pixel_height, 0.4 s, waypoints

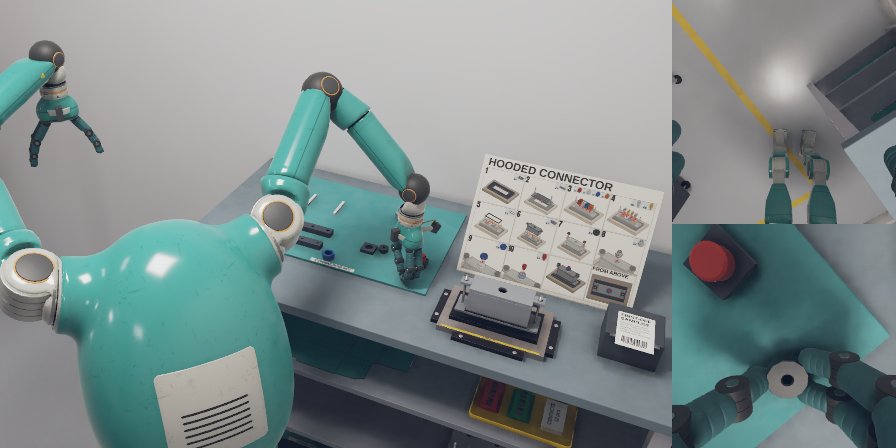R 205 1001 1327, -1 100 0, 41 0 -91, 16, tips 0 -17 144, 12 17 146, -12 15 146. L -613 758 1429, 0 100 0, 89 0 46, 126, tips 0 75 145, 12 -74 147, -12 -74 147. Base. Camera 1031, 2 55 84, 100 -4 0

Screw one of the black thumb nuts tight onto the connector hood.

R404261057500500500485t500521490i500483493m500484493 L065152273
